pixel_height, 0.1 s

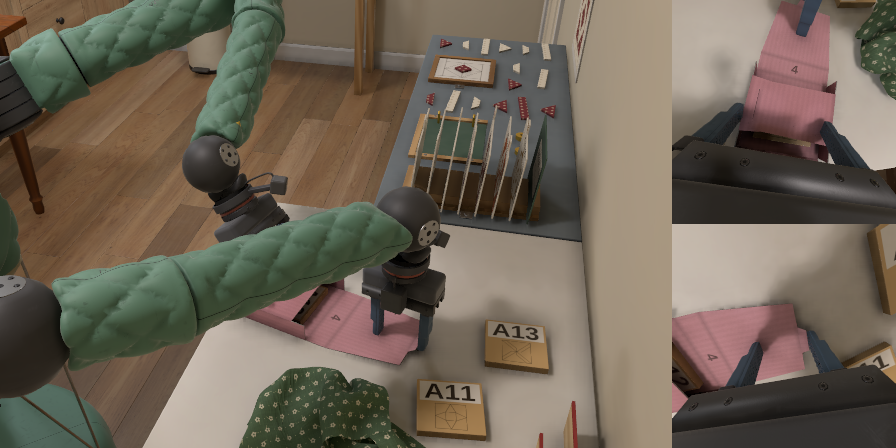R 96 748 768, 1 100 -1, 88 -1 -47, 62. L -88 720 873, 50 82 -28, -47 -2 -88, 108. Camera 765, 0 58 82, 100 0 0

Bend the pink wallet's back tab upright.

R395331015499500498497 L282276040500500500500
